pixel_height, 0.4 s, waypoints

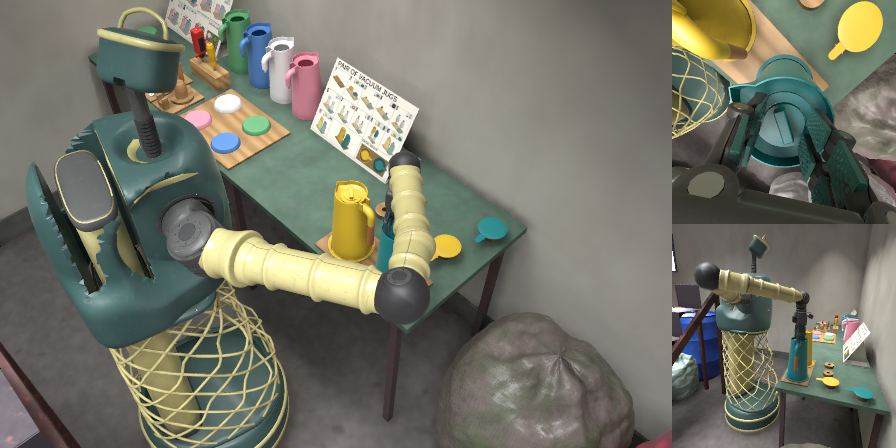R 161 1395 1228, 0 100 1, 94 0 -35, 44. Base. Camera 1665, -1 75 66, 100 1 0

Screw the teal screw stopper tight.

R398225271500404499500 B500500500
